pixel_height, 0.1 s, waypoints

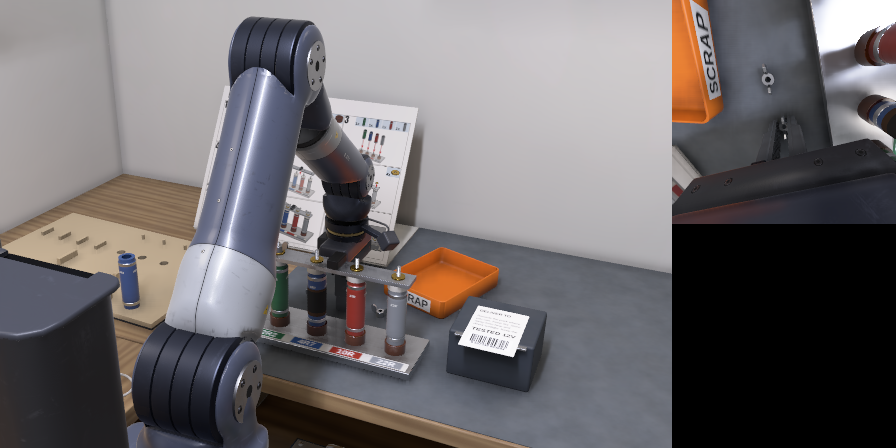R 23 637 1122, 0 100 0, -40 0 -92, 13. Camera 652, 0 41 91, 100 -1 0

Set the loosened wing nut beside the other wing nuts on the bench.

R344299015500500500511
